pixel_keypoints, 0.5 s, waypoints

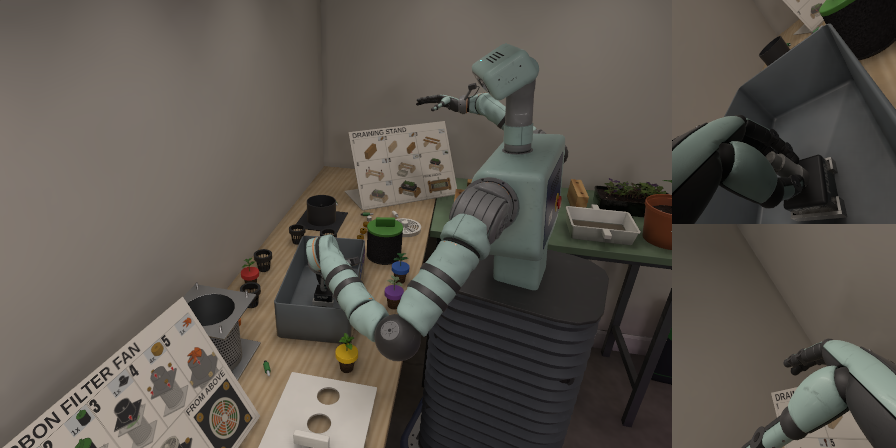R 320 -421 1734, -92 30 -25, -37 -48 80, 81, tips 13 -10 103, 18 89 104, 3 90 105. L -32 161 1335, 9 83 55, 31 50 -81, 10, tips 13 -29 103, 21 -51 105, 5 -52 105. Base. Camera 829, -1 -88 -47

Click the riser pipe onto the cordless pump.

R617310500 L483534500488589503486582497t501484494i498508497m500510495 B500500500
